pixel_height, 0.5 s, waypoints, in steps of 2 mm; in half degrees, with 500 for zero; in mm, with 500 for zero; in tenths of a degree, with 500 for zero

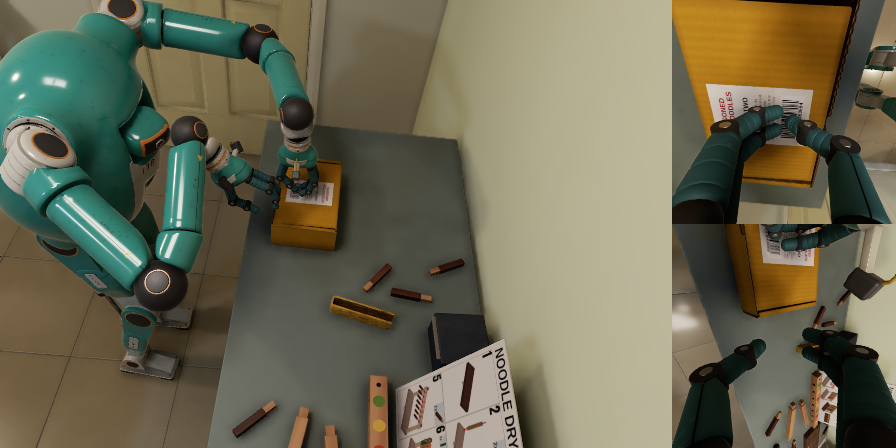R -69 940 806, 62 79 -3, 79 -62 -6, 40, tips 0 -29 146, 12 28 147, -12 28 147. L 7 1015 930, 6 100 0, -100 6 7, 1, tips 0 10 143, 12 -9 145, -12 -9 145. Base. Camera 1956, 8 77 63, 100 -10 0

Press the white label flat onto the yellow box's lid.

R264203508500500500501t500500500i500500500m500500500 L303157499500500501534t500517502i500484501m500484501 B500500500
